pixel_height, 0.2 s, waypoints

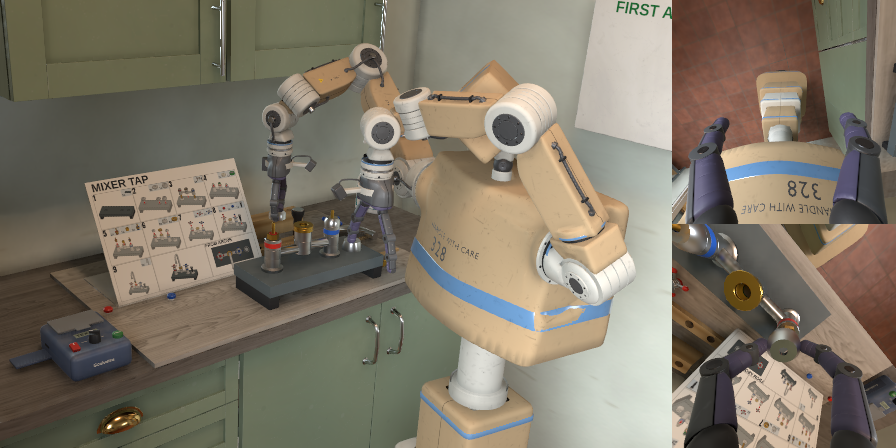R -104 639 1743, 0 100 2, -13 2 -99, 35, tips 0 -26 146, 0 25 146. L 97 558 1339, 0 100 0, -47 0 89, 126, tips 0 75 146, 0 -74 147. Base. Camera 864, 2 35 93, 100 -6 0

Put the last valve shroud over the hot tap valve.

R275214221498499500485t500514496i500481494 L370249307 B500500500
